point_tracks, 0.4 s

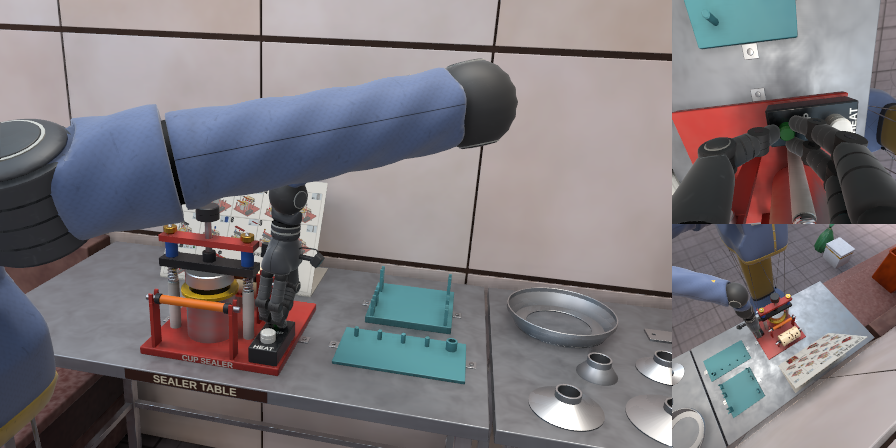R -120 192 1239, -10 94 31, -39 25 -89, 8, tips 0 -16 176, 15 16 178, -15 14 178. Base. Camera 659, 4 -95 -32
0: (282.3, 261.3, 1.201)
1: (281.6, 311.1, 1.251)
2: (275.3, 316.3, 1.226)
3: (0.000, -0.016, 0.176)
4: (0.015, 0.016, 0.178)
5: (-0.015, 0.014, 0.178)
base: (0.000, 0.000, 0.000)

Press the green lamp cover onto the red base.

0: (282.1, 259.9, 1.200)
1: (281.5, 309.6, 1.251)
2: (274.8, 315.2, 1.224)
3: (0.000, -0.018, 0.176)
4: (0.015, 0.017, 0.178)
5: (-0.015, 0.015, 0.178)
